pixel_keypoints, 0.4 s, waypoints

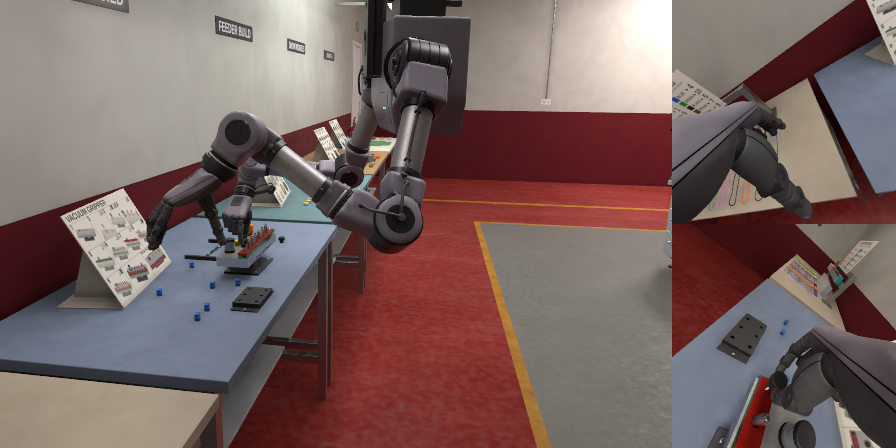R -296 49 1764, -1 97 24, -27 23 -94, 10, tips 15 29 124, 22 63 125, 5 45 63, -12 42 56, -28 40 51. L -269 29 1029, -1 97 24, 100 -1 10, 96, tips 15 12 123, 26 -105 124, 5 -106 125, -16 -106 122, -40 -102 103. Base. Camera 615, 1 -97 -24

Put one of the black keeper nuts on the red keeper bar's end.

R405469501408523499405526504t503515495i499485494m500500500r500499500l500500500 L350426500i500500500m500500500 B500500500
